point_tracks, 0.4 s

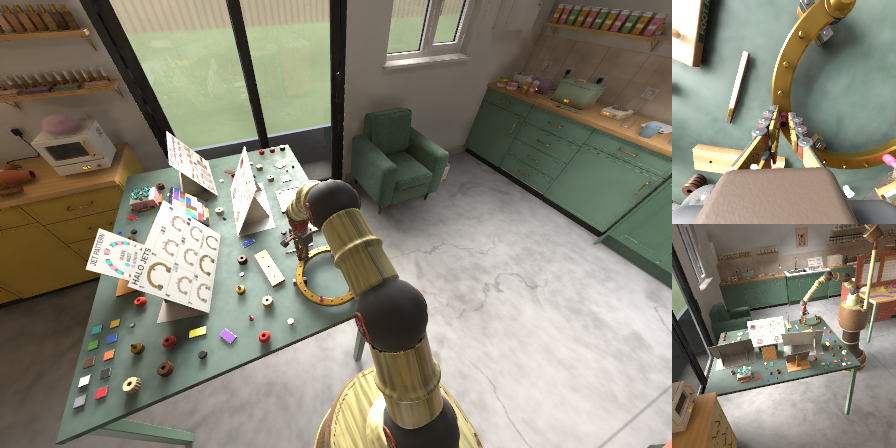R -142 147 1094, 0 69 72, 75 48 -45, 14. Base. Camera 950, 0 -70 -72
0: (300.6, 238.6, 1.007)
1: (300.6, 253.8, 1.102)
2: (305.9, 258.0, 1.087)
base: (0.000, 0.000, 0.000)

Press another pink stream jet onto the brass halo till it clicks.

0: (300.6, 238.3, 1.005)
1: (299.5, 252.8, 1.103)
2: (306.9, 258.6, 1.082)
